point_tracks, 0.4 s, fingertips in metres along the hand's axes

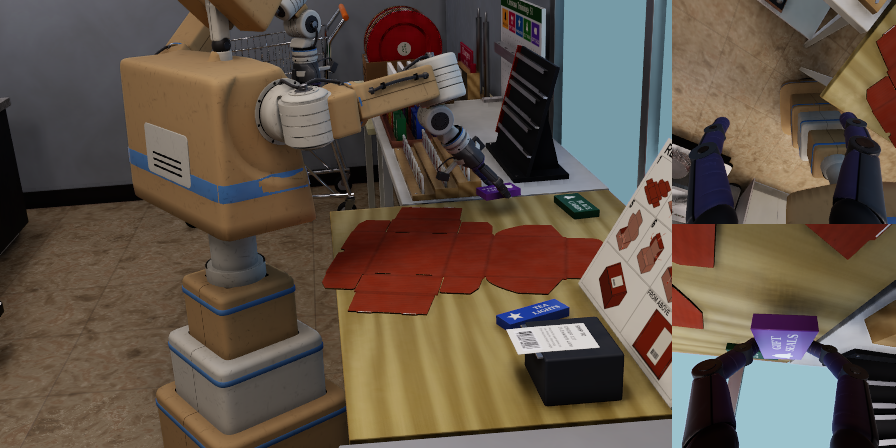R 369 -80 1958, 66 64 40, -26 -30 91, 49, tips 0 -34 145, 0 32 146. L -62 -247 2090, 7 94 34, 58 24 -78, 126, tips 0 75 146, 0 -74 147. Base. Camera 669, -7 -94 -34
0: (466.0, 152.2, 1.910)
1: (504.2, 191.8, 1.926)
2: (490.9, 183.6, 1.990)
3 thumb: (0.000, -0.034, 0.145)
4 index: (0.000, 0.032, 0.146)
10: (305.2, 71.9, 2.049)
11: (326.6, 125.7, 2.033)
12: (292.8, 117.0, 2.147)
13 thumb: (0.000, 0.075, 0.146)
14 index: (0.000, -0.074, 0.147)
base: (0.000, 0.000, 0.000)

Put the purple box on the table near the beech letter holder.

0: (461.8, 151.5, 1.921)
1: (498.4, 189.7, 1.945)
2: (487.8, 183.2, 1.995)
3 thumb: (0.000, -0.020, 0.142)
4 index: (0.000, 0.012, 0.141)
10: (305.2, 71.9, 2.049)
11: (326.7, 125.8, 2.033)
12: (292.9, 117.0, 2.146)
